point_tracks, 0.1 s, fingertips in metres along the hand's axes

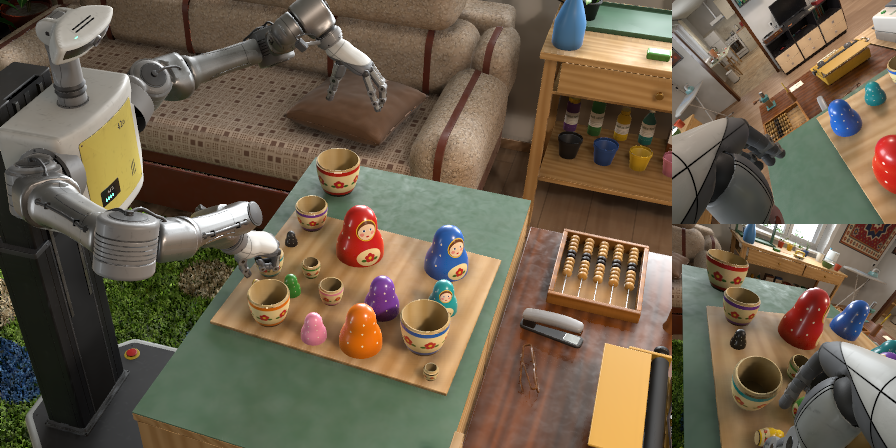R -175 100 1888, -9 66 75, 90 -26 34, 19, tips 15 26 134, 17 75 136, 7 47 81, -11 44 71. L 42 -292 1989, 0 79 61, -96 -18 23, 104, tips 9 10 133, 25 -112 135, 6 -113 135, -11 -113 131. Base. Camera 1297, -1 -79 -61
0: (258.1, 232.8, 1.799)
1: (248.9, 270.0, 1.882)
2: (265.2, 265.2, 1.895)
3 thumb: (0.015, 0.026, 0.134)
4 index: (0.017, 0.075, 0.136)
5 middle: (0.007, 0.047, 0.081)
6 ring: (-0.011, 0.044, 0.071)
10: (353.1, 53.8, 1.916)
11: (327.6, 96.4, 2.004)
12: (377.7, 103.9, 1.975)
13 thumb: (0.009, 0.010, 0.133)
14 index: (0.025, -0.112, 0.135)
15 middle: (0.006, -0.113, 0.135)
16 ring: (-0.011, -0.113, 0.131)
base: (0.000, 0.000, 0.000)

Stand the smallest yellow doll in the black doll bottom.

0: (258.9, 239.0, 1.808)
1: (249.8, 275.7, 1.891)
2: (265.9, 270.9, 1.904)
3 thumb: (0.014, 0.026, 0.134)
4 index: (0.016, 0.076, 0.136)
5 middle: (0.007, 0.047, 0.080)
10: (353.0, 53.9, 1.916)
11: (327.6, 96.5, 2.004)
12: (377.8, 103.9, 1.975)
